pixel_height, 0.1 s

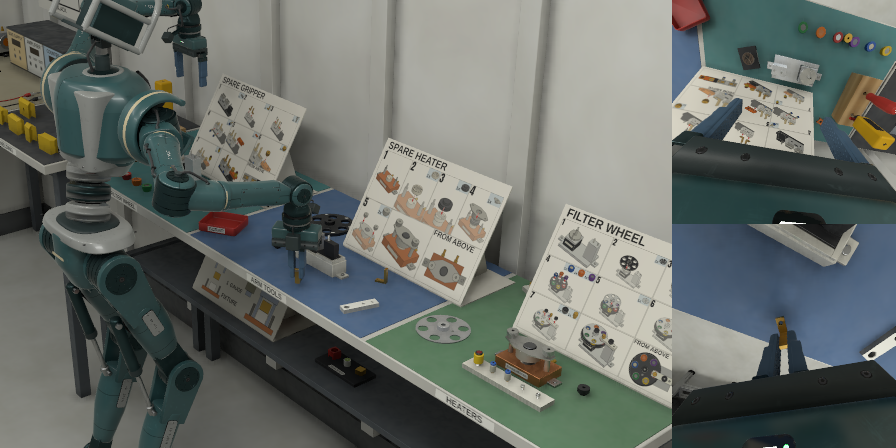R -79 1149 2230, 1 100 0, 97 -1 -23, 11. L -401 875 2897, 0 100 0, -64 0 77, 110. Base. Camera 1193, 0 42 91, 100 -1 0

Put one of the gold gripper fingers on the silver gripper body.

R296265061500500500489 L190076318 B500500500
